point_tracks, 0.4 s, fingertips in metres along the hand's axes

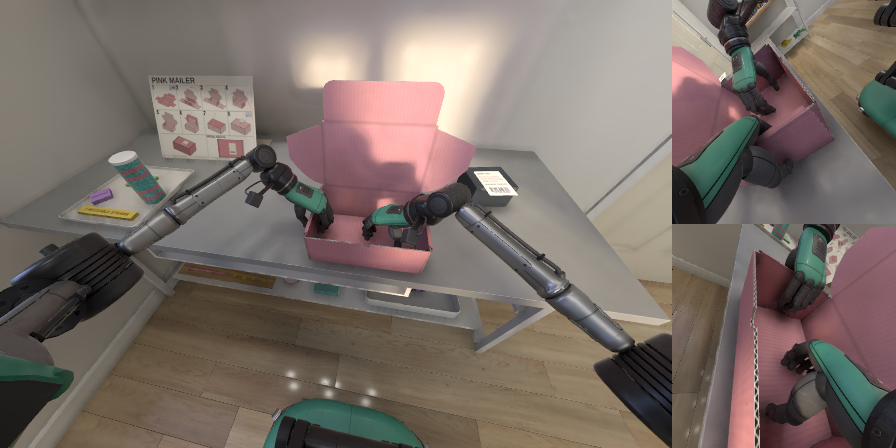R 118 49 589, 2 68 73, -77 -46 45, 63, tips 15 8 124, 21 86 125, 4 86 126, -13 86 122, -28 88 109. L -57 12 605, 3 68 73, -99 -9 12, 8, tips 15 -39 122, 20 -61 125, 4 -62 125, -12 -62 121, -28 -63 109. Base. Head 10 38. Camera 1264, -3 -68 -73
0: (387.0, 208.4, 0.501)
1: (393.9, 249.7, 0.570)
2: (366.9, 233.9, 0.607)
3 thumb: (0.015, 0.008, 0.124)
4 index: (0.021, 0.086, 0.125)
5 middle: (0.004, 0.086, 0.126)
6 ring: (-0.013, 0.086, 0.122)
7 little: (-0.028, 0.088, 0.109)
10: (308.7, 193.0, 0.517)
11: (308.8, 227.1, 0.607)
12: (318.8, 228.0, 0.603)
13 thumb: (0.015, -0.039, 0.122)
14 index: (0.020, -0.061, 0.125)
15 middle: (0.004, -0.062, 0.125)
16 ring: (-0.012, -0.062, 0.121)
17 little: (-0.028, -0.063, 0.109)
base: (0.000, 0.000, 0.000)
head: (0.176, 0.662)

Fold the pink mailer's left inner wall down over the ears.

0: (386.9, 211.1, 0.507)
1: (393.5, 251.6, 0.576)
2: (367.5, 236.5, 0.612)
3 thumb: (0.016, 0.011, 0.125)
5 middle: (0.004, 0.085, 0.126)
10: (309.3, 196.3, 0.526)
11: (310.0, 229.5, 0.616)
12: (318.4, 230.3, 0.613)
13 thumb: (0.015, -0.042, 0.121)
14 index: (0.020, -0.060, 0.124)
15 middle: (0.005, -0.061, 0.125)
16 ring: (-0.012, -0.061, 0.121)
